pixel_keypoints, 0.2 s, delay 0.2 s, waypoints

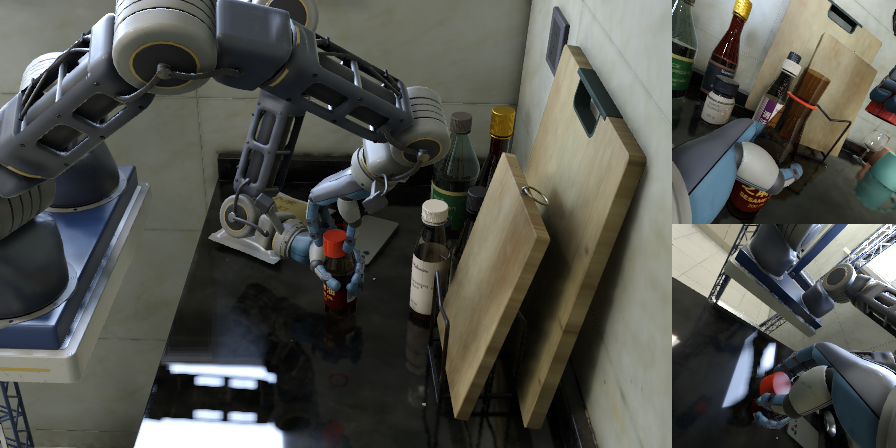R -4 22 1123, 0 84 54, -88 -26 41, 26, tips 13 19 105, 18 56 106, 3 57 105, -10 51 102. L 13 87 1234, 27 68 -68, -96 16 -23, 13, tips 12 -26 102, 17 -55 103, 4 -48 104, -10 -55 101. Camera 807, 1 -84 -54

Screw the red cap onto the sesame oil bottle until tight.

R496363501508485506485481495t501515497i499491497m500497500r500500500 L487504499501587500514584498t502473488i500509498m500508497r501507497
